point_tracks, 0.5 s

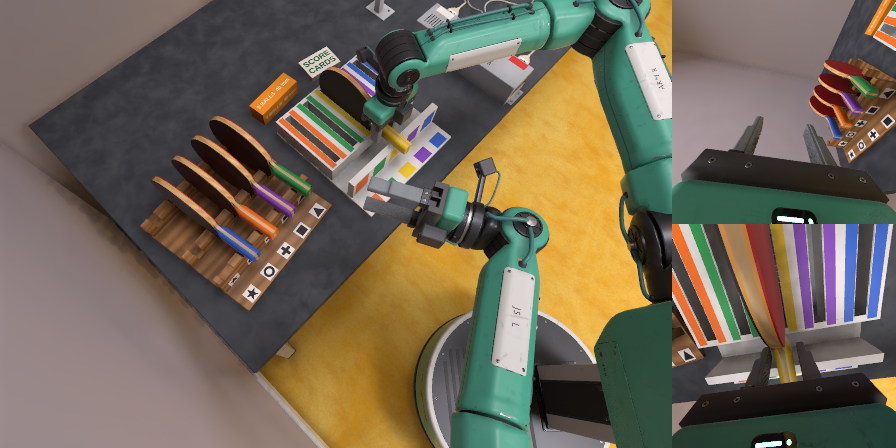R 102 -204 871, -3 35 93, 69 -67 28, 37. L 57 -42 591, -95 -30 9, -2 33 94, 60. Camera 828, 2 -35 -94
0: (390.9, 93.1, 0.758)
1: (373.2, 137.3, 0.863)
2: (390.4, 121.6, 0.878)
10: (452.9, 219.1, 0.580)
11: (370.8, 204.9, 0.629)
12: (376.6, 183.1, 0.553)

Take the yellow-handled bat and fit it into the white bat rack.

0: (392.5, 88.0, 0.746)
1: (371.2, 136.2, 0.847)
2: (394.3, 115.2, 0.869)
10: (452.9, 219.2, 0.580)
11: (370.8, 205.0, 0.629)
12: (376.6, 183.2, 0.553)
